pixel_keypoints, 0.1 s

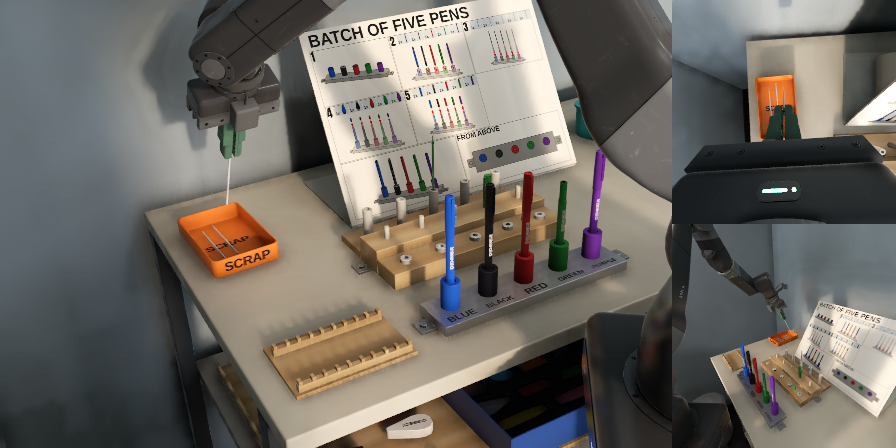R -145 -106 1055, -15 60 79, 88 -28 38, 3. Camera 550, -7 -88 -47

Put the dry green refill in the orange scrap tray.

R397304521383400519401393520
